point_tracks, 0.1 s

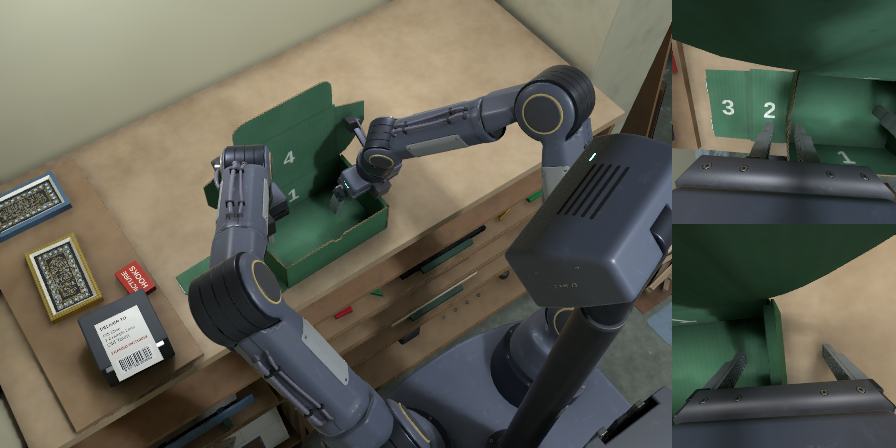R 47 -60 1506, -17 35 92, 82 -47 33, 108. L -138 33 1363, 0 54 84, 82 -48 31, 30. Base. Camera 1239, -1 -55 -83
0: (371.8, 167.0, 1.395)
1: (332.2, 207.4, 1.484)
2: (384.6, 177.9, 1.527)
10: (251.8, 203.8, 1.262)
11: (269.8, 234.6, 1.371)
12: (245.8, 248.3, 1.356)
base: (0.000, 0.000, 0.000)

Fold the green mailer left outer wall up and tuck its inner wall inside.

0: (371.1, 176.6, 1.413)
1: (333.1, 216.6, 1.503)
2: (385.7, 186.1, 1.544)
10: (222.6, 221.9, 1.250)
11: (236.2, 256.2, 1.354)
12: (226.2, 261.9, 1.347)
